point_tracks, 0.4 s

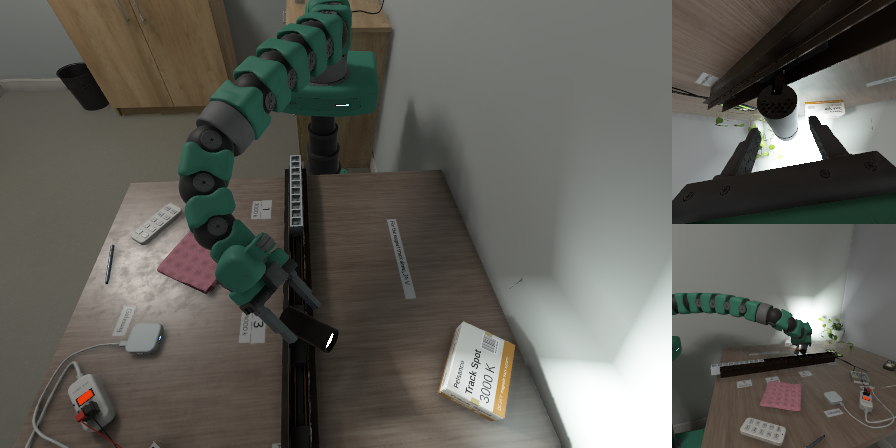R -61 168 544, 65 75 17, 48 -56 67, 66. Camera 1417, 3 -61 -79
0: (253.9, 268.9, 0.524)
1: (286.3, 337.5, 0.515)
2: (313.3, 299.8, 0.573)

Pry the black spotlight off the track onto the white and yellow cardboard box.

0: (257.9, 274.6, 0.543)
1: (284.7, 342.7, 0.535)
2: (313.0, 307.0, 0.592)
